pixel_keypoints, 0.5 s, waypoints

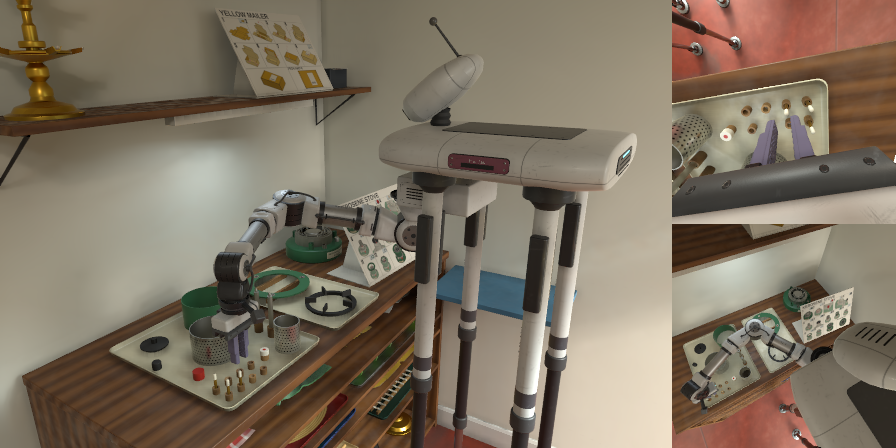R -226 306 1179, 2 95 32, -50 28 -82, 20. Base. Camera 1613, -2 -95 -31

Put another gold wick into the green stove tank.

R398647507408708506397722506 B500500500
